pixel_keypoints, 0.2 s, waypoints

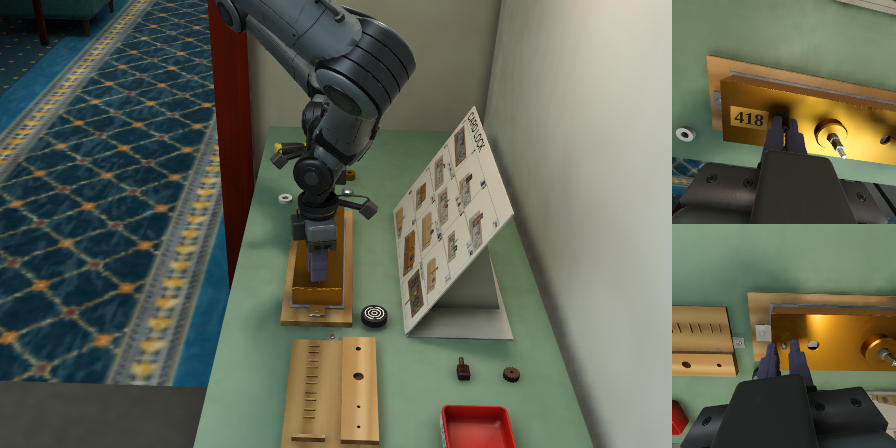R -33 83 1277, -2 84 54, -19 -53 82, 16. L -27 -19 1445, -1 84 54, -2 54 -84, 8. Base. Camera 849, 2 -84 -54

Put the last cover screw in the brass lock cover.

R480483500481576500478559500 L485407500484488502484480498 B501500500
